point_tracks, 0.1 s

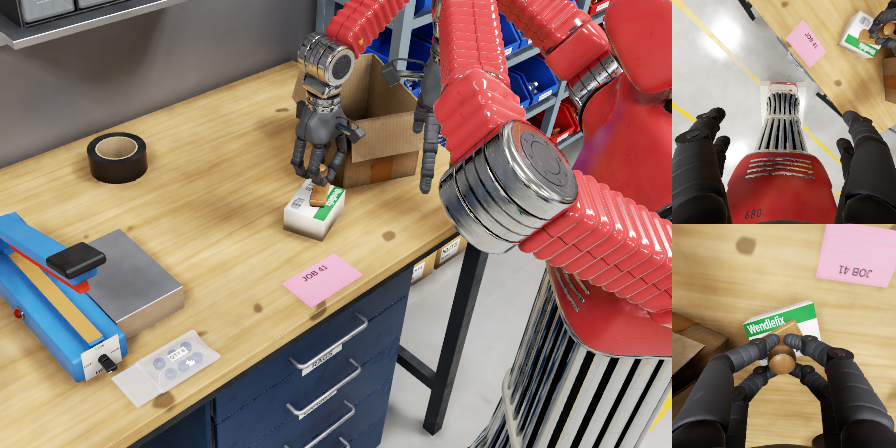R -34 -91 1405, -7 77 63, -60 47 -64, 3, tips 19 -12 145, 18 7 144, -18 8 145, -18 -9 145. L 140 -100 1080, -7 77 63, 1 -63 77, 126, tips 18 74 147, 18 -74 147, -18 -74 147, -18 74 147. Camera 928, 7 -77 -63
0: (320.8, 118.0, 1.329)
1: (320.7, 171.0, 1.412)
2: (312.9, 176.4, 1.397)
3: (0.019, -0.012, 0.145)
4: (0.018, 0.007, 0.144)
5: (-0.018, 0.008, 0.145)
6: (-0.018, -0.009, 0.145)
10: (447.7, 77.6, 1.004)
11: (429.3, 125.4, 1.137)
12: (438.3, 183.4, 1.024)
13: (0.018, 0.074, 0.147)
14: (0.018, -0.074, 0.147)
15: (-0.018, -0.074, 0.147)
16: (-0.018, 0.074, 0.147)

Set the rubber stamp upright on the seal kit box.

0: (320.8, 118.0, 1.328)
1: (324.6, 168.3, 1.419)
2: (308.9, 179.2, 1.389)
3: (0.019, -0.022, 0.147)
4: (0.018, 0.023, 0.147)
5: (-0.018, 0.021, 0.146)
6: (-0.018, -0.023, 0.147)
10: (447.8, 77.6, 1.004)
11: (429.3, 125.4, 1.136)
12: (438.3, 183.4, 1.023)
